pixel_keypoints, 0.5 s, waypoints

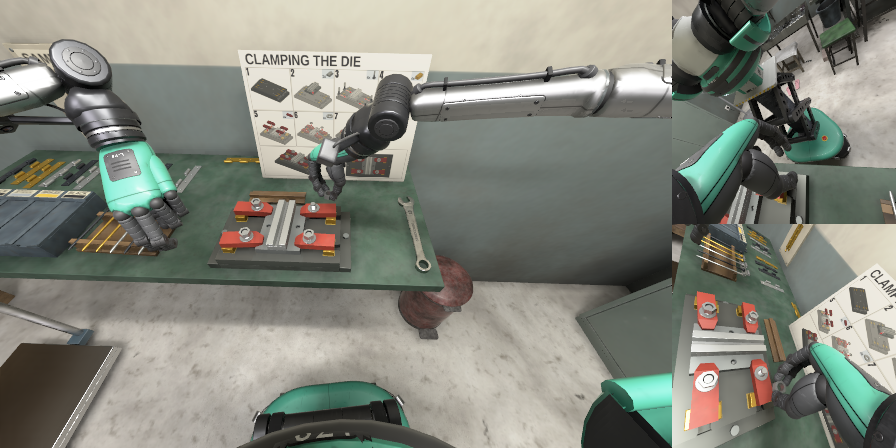R -17 -69 478, 0 64 76, -75 -51 43, 12, tips 16 31 124, 24 57 125, 7 59 125, -10 41 57, -22 41 52. L -283 14 369, -1 64 77, -47 -68 56, 30, tips 15 -24 124, 24 -69 125, 7 -69 125, -10 -40 66, -21 -39 60. Base. Camera 427, 1 -65 -76

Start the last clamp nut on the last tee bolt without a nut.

R475376512482455517475450502t499511497i498494498m499493498r500502499l500500499 L273423500328497496329525504t500500500i500500500m500500500r500500500l500500500 B500500500
